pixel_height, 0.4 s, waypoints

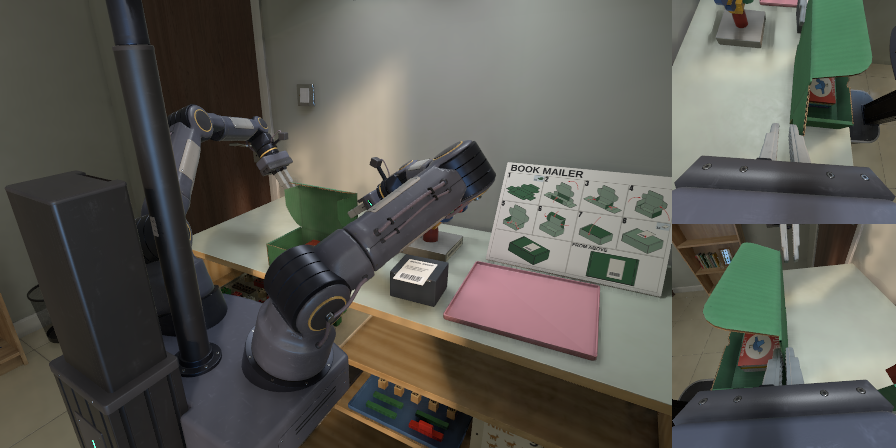R 34 414 1115, -68 57 47, 57 0 82, 5. L -166 387 1293, 48 81 -33, -57 0 -82, 14. Base. Camera 579, -2 37 93, 100 4 0

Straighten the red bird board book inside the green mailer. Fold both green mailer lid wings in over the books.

R353212164499500500499 L290187192500502500508 B500500500
